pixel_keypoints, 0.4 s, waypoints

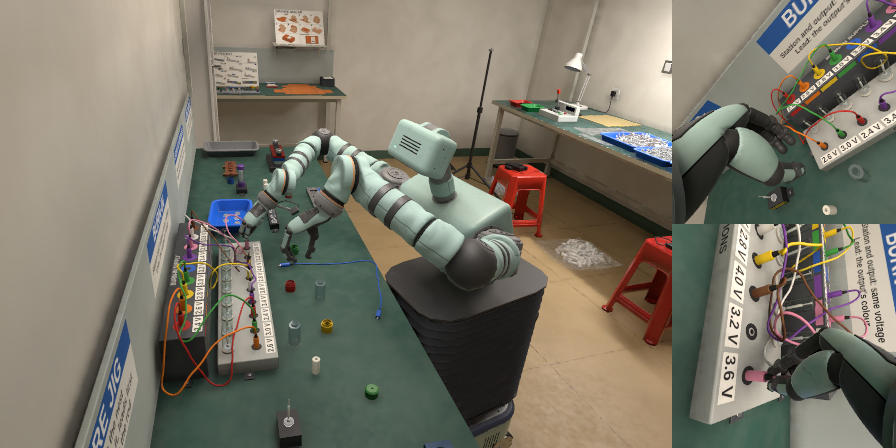R -275 36 1392, -42 68 60, -54 34 -77, 0, tips 13 33 105, 21 45 106, 5 38 104. L -75 66 964, -5 89 45, 93 -13 36, 21, tips 13 -22 105, 20 -56 106, 5 -56 105. Base. Camera 747, 5 -89 -45

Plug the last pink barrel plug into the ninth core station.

R422475500415511507404520493t500486500i500516500m500521501 L465468500t500500500i500500500m500500500 B500500500
